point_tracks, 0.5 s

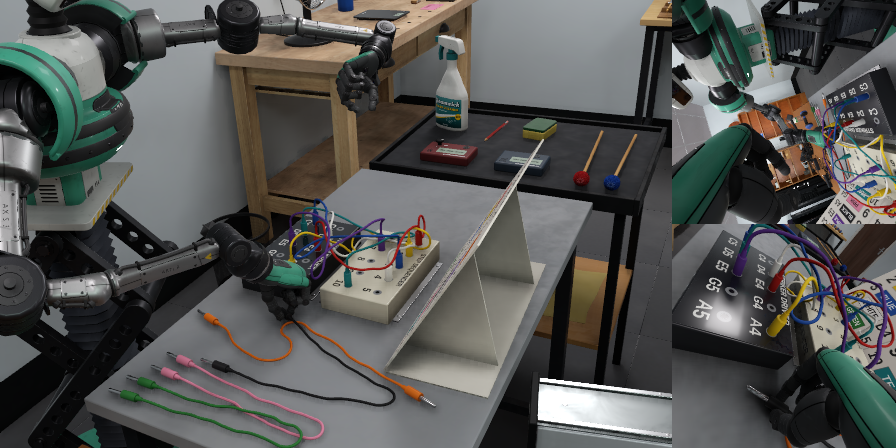R -93 160 1307, 4 86 50, 79 -34 52, 1, tips 15 35 124, 16 58 125, 6 44 72, -10 40 63, -21 39 57. L 58 -248 1506, 27 77 -58, 96 -17 21, 8, tips 15 -30 124, 15 -63 125, 6 -43 74, -10 -40 66, -22 -39 59. Base. Camera 1550, -7 -89 -46
0: (279.6, 255.2, 1.247)
1: (279.9, 312.4, 1.302)
2: (289.3, 307.8, 1.313)
3: (0.015, 0.035, 0.124)
4: (0.016, 0.058, 0.125)
5: (0.006, 0.044, 0.072)
6: (-0.010, 0.040, 0.063)
7: (-0.021, 0.039, 0.057)
10: (346.8, 69.5, 1.576)
11: (368.9, 104.9, 1.509)
12: (356.1, 106.7, 1.503)
13: (0.015, -0.030, 0.124)
14: (0.015, -0.063, 0.125)
15: (0.006, -0.043, 0.074)
16: (-0.010, -0.040, 0.066)
17: (-0.022, -0.039, 0.059)
base: (0.000, 0.000, 0.000)

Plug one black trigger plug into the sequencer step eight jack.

0: (282.4, 259.3, 1.241)
1: (279.6, 314.4, 1.301)
2: (288.6, 310.1, 1.312)
3: (0.016, 0.049, 0.119)
4: (0.018, 0.045, 0.120)
5: (0.006, 0.044, 0.066)
6: (-0.010, 0.041, 0.058)
7: (-0.021, 0.040, 0.053)
10: (346.9, 69.4, 1.575)
11: (368.9, 104.9, 1.509)
12: (356.1, 106.8, 1.503)
13: (0.015, -0.029, 0.125)
14: (0.015, -0.063, 0.126)
16: (-0.010, -0.040, 0.065)
17: (-0.021, -0.040, 0.059)
